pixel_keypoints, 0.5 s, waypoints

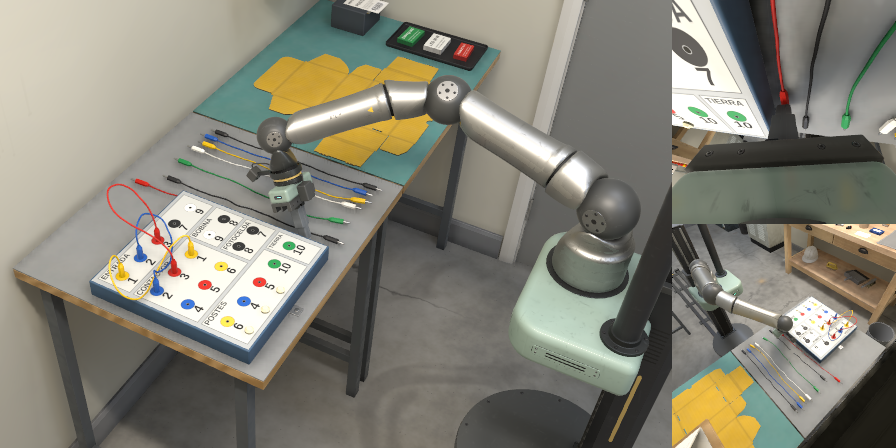R -68 20 1857, 26 91 32, 43 -41 81, 0. Camera 1284, 6 -74 -67

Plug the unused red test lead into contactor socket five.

R456431509470510509474504509
